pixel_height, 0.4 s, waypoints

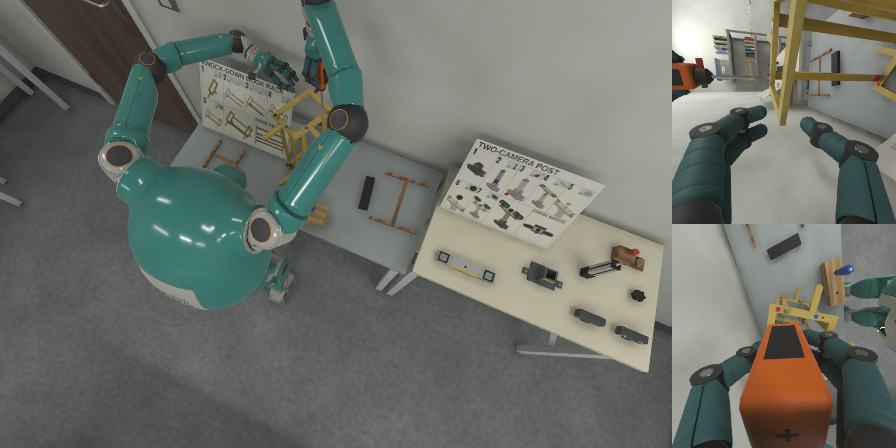R -38 778 734, 1 100 -1, -57 -1 -82, 35, tips 0 -26 145, 12 26 146, -12 26 146. L -146 939 844, 80 26 -55, -21 97 14, 36, tips 0 27 145, 12 -27 146, -12 -26 146. Base. Camera 1295, 1 94 33, 100 -1 0

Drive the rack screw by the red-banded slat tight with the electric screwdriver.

R320074518500500500486t500533484i500471489m500473490 L299091346500500500479t500494500i500506500m500506500 B500500500
